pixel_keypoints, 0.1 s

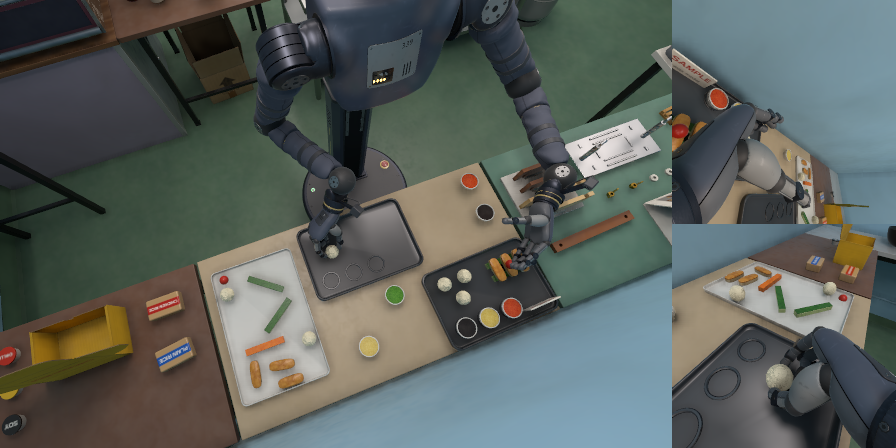R -14 78 1024, 27 67 69, -85 50 -16, 20, tips 15 22 124, 15 70 125, 6 44 66, -10 41 59, -22 41 53. L 432 47 840, -92 35 -20, -34 -94 -7, 96, tips 15 12 123, 21 -106 124, 4 -106 125, -13 -107 122, -28 -104 102. Base. Camera 1041, -1 -31 -95

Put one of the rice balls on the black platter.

R482497503498535501491541504t500505499i501495499m500500500r500500500l500500500 L715502500 B500500500
